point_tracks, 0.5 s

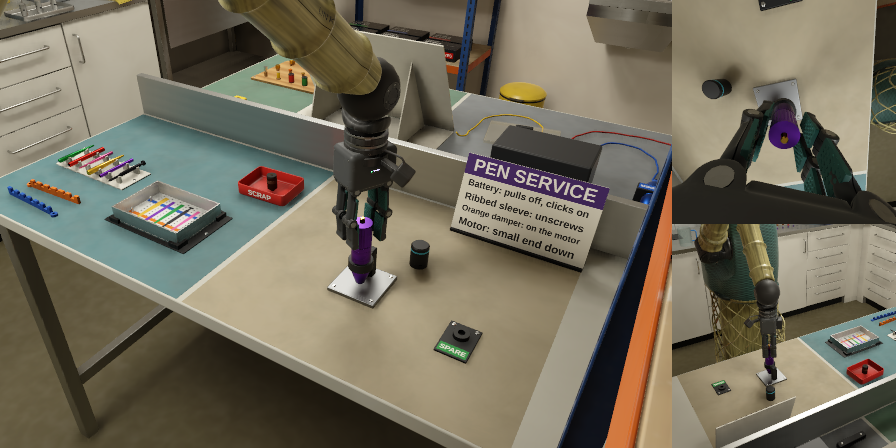R 40 7 894, -2 83 56, -86 27 -43, 38. Base. Camera 632, 1 -83 -56
0: (363.8, 159.9, 0.827)
1: (375.6, 222.2, 0.907)
2: (344.8, 232.2, 0.882)
base: (0.000, 0.000, 0.000)

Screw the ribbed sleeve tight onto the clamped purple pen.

0: (363.9, 160.3, 0.827)
1: (358.9, 217.5, 0.918)
2: (362.1, 238.2, 0.870)
